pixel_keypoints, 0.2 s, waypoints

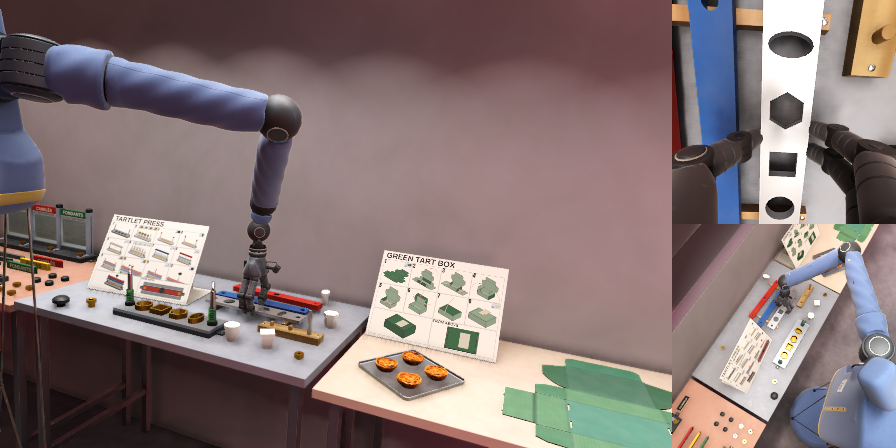R -278 281 1677, -7 98 17, -38 13 -92, 52, tips 0 -37 176, 15 37 178, -15 37 178. Base. Camera 1419, 7 -98 -17

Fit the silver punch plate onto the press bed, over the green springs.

R420555496422601492413608500t500525493i500480495m500481495 B500500500
